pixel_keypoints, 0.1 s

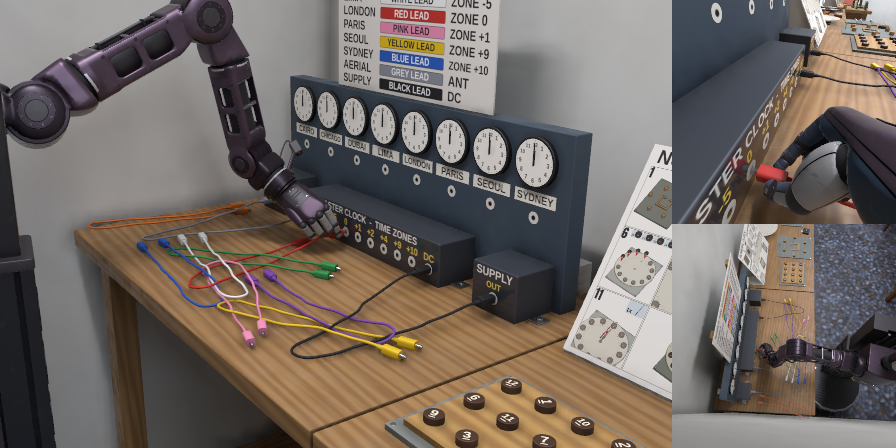R -4 14 1460, 51 67 54, 52 26 -81, 2, tips 13 28 104, 13 50 105, 5 37 55, -8 36 49, -18 34 44. Base. Camera 492, 0 -95 -31

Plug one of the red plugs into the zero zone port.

R463442501495507499500511502t502510498i501489497m500500499r500500499l500501499 B500500500
